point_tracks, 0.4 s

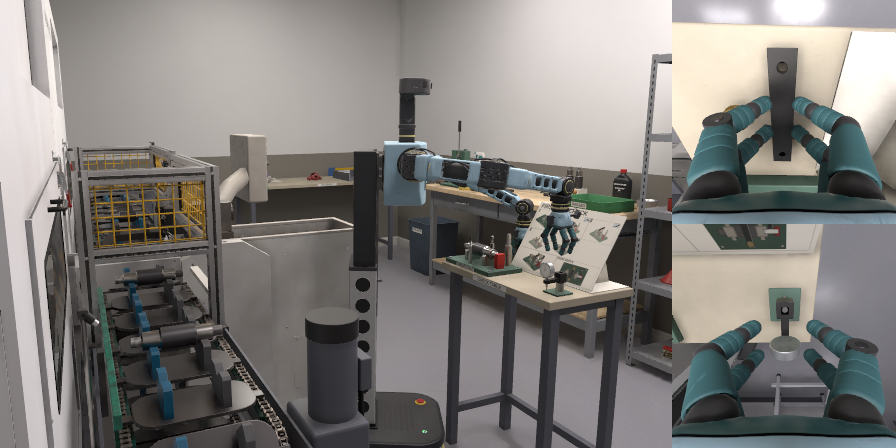R 777 86 2026, 4 98 19, 40 16 -90, 46, tips 19 -31 131, 19 31 131, -19 31 131, -19 -31 131. L 805 144 2516, 0 98 18, 42 16 -90, 19, tips 19 16 130, 19 -19 131, -19 -19 131, -19 16 131. Base. Camera 568, -1 -98 -18
0: (559.0, 213.9, 2.003)
1: (550.8, 245.8, 2.056)
2: (564.9, 249.6, 1.996)
3: (0.019, -0.031, 0.131)
4: (0.019, 0.031, 0.131)
5: (-0.019, 0.031, 0.131)
6: (-0.019, -0.031, 0.131)
10: (522.4, 229.0, 2.495)
11: (524.1, 257.2, 2.498)
12: (517.8, 255.3, 2.533)
13: (0.019, 0.016, 0.130)
14: (0.019, -0.019, 0.131)
15: (-0.019, -0.019, 0.131)
16: (-0.019, 0.016, 0.131)
base: (0.000, 0.000, 0.000)

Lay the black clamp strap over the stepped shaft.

0: (558.7, 213.8, 2.003)
1: (550.5, 245.7, 2.056)
2: (564.7, 249.5, 1.996)
3: (0.019, -0.031, 0.132)
6: (-0.019, -0.032, 0.131)
10: (522.5, 226.1, 2.493)
11: (523.0, 253.9, 2.503)
12: (519.1, 252.8, 2.525)
13: (0.019, 0.002, 0.124)
14: (0.019, 0.006, 0.120)
15: (-0.019, 0.004, 0.121)
16: (-0.019, -0.007, 0.120)
